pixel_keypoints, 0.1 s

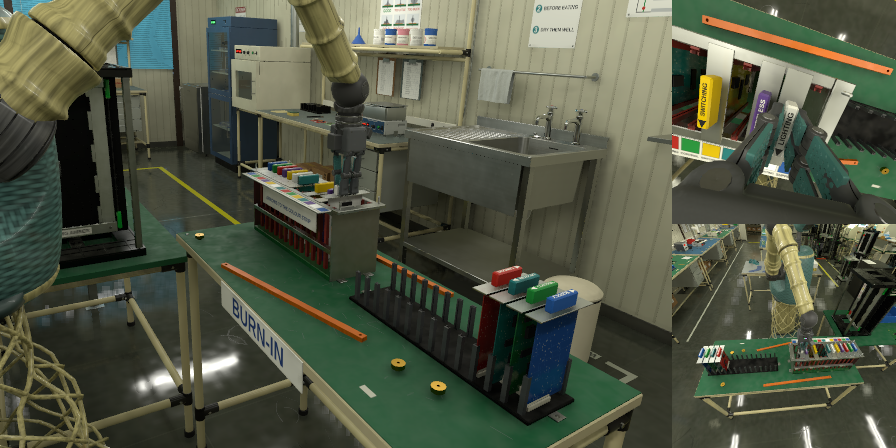R 25 -92 1282, -3 95 31, 54 28 -79, 12. Base. Camera 538, 4 -95 -32

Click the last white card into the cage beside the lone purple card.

R511380505506452501511455508 B500500500
